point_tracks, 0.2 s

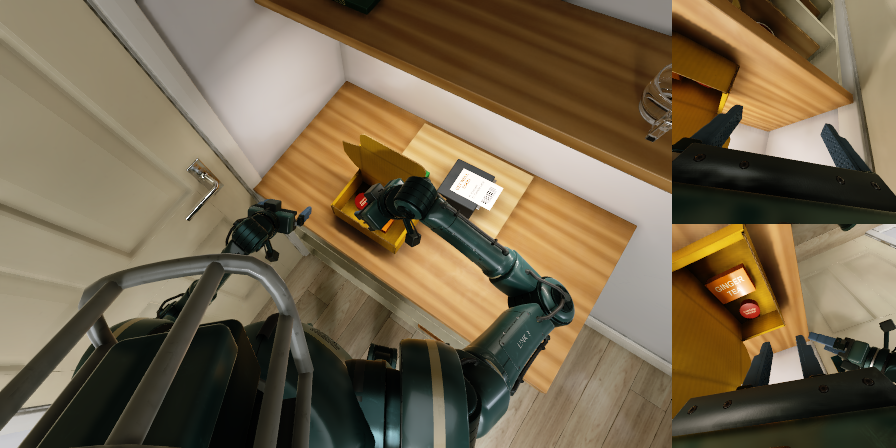R 70 -36 803, -34 5 94, -67 69 -28, 34. L -132 -45 929, 26 -34 91, -96 -18 20, 110. Base. Camera 953, -13 -35 -93
0: (389.9, 202.4, 0.690)
1: (372.1, 200.2, 0.811)
2: (357.3, 215.6, 0.796)
10: (267.0, 221.1, 0.820)
11: (264.2, 202.4, 0.942)
12: (309.0, 210.5, 0.916)
base: (0.000, 0.000, 0.000)

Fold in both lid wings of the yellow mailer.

0: (390.0, 202.4, 0.691)
1: (372.2, 200.2, 0.811)
2: (357.4, 215.6, 0.796)
10: (267.1, 221.1, 0.820)
11: (264.3, 202.4, 0.942)
12: (309.1, 210.6, 0.915)
base: (0.005, 0.006, -0.117)
